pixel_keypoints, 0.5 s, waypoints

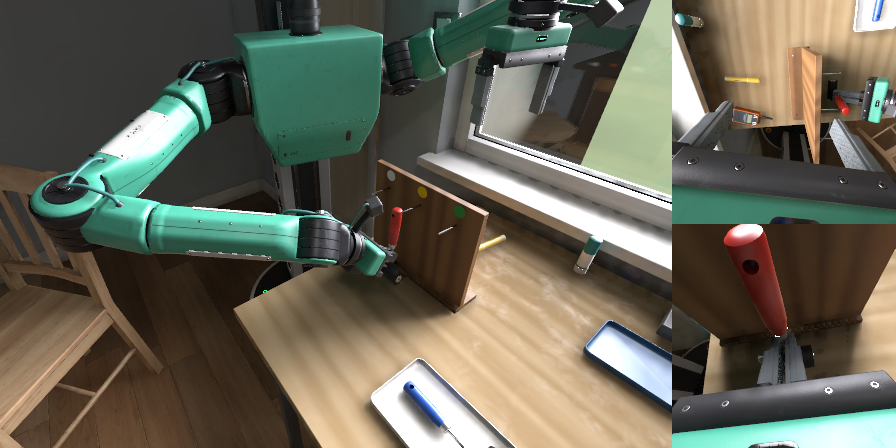R 109 64 715, 67 17 72, 59 48 -66, 4. L 278 -183 559, 3 81 59, -93 23 -28, 110. Camera 585, -3 -81 -59

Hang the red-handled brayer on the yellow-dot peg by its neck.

R525526517557535513563542519 L692203500
